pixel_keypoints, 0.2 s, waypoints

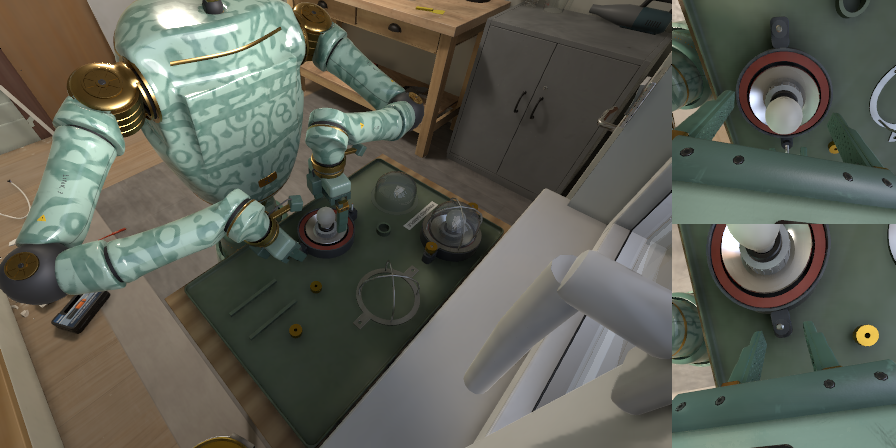R -98 57 754, 34 34 88, 69 54 -48, 45. L -16 -33 770, -1 66 75, 46 67 -58, 110. Base. Camera 649, 0 -66 -75

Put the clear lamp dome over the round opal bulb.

R428508434445527443464554441 L515397519528487514501434518 B500499500
